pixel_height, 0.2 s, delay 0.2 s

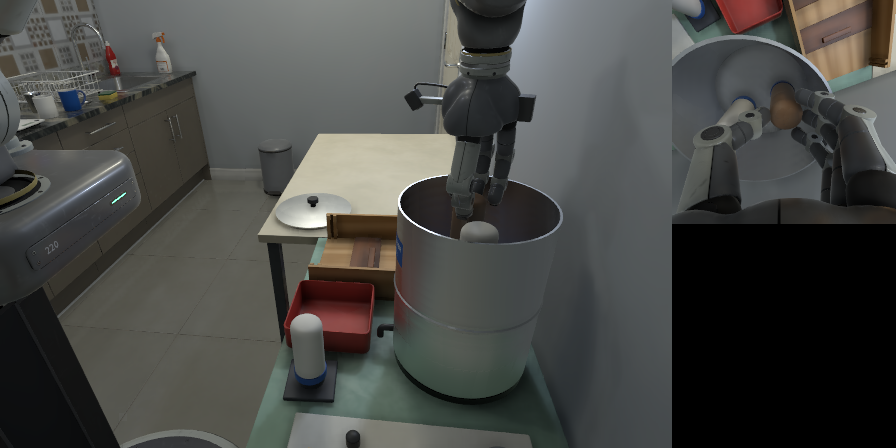R 189 269 557, 4 100 5, 52 -7 85, 41, tips 0 -30 176, 30 22 176, 0 35 179, -30 22 176. Base. Camera 547, -2 49 87, 100 4 0

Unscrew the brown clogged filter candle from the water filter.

R472194277500406500485t500512497i500499500m500485497r500500500 B500500500
